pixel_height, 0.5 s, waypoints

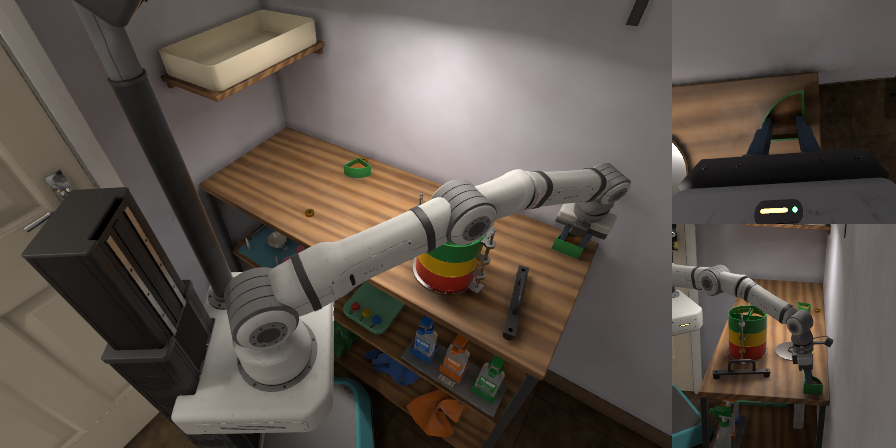R 566 770 684, 12 98 17, 78 1 -62, 34. Base. Camera 810, -5 70 72, 100 7 0

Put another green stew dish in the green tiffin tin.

R567225102500525500502 B500500500
